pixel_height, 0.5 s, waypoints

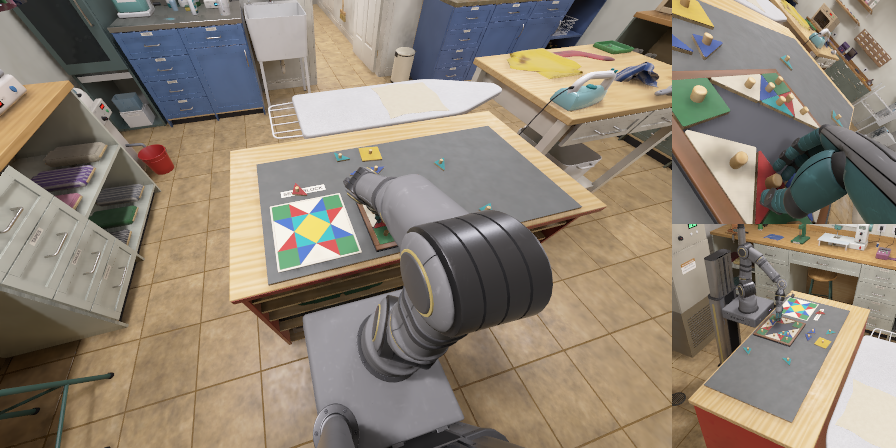R 142 532 402, -4 100 1, 90 3 43, 21, tips 13 22 105, 18 56 105, 3 56 105. Base. Head -14 54. Camera 574, 0 81 58, 100 0 0

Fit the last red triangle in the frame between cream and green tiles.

R381211062500498500501t500499500i500500500m500500500 B500500500
